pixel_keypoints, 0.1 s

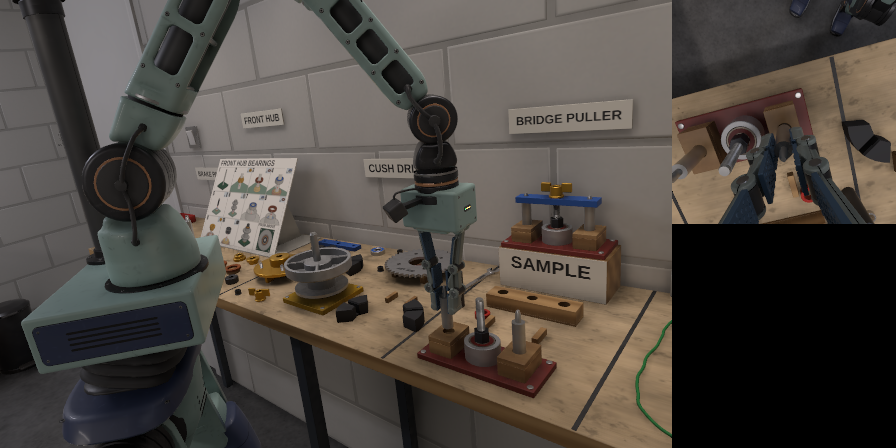R 174 117 735, 14 95 28, -72 -10 69, 17. Base. Camera 436, -14 -95 -27

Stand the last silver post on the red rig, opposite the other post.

R603506502614614510603610495
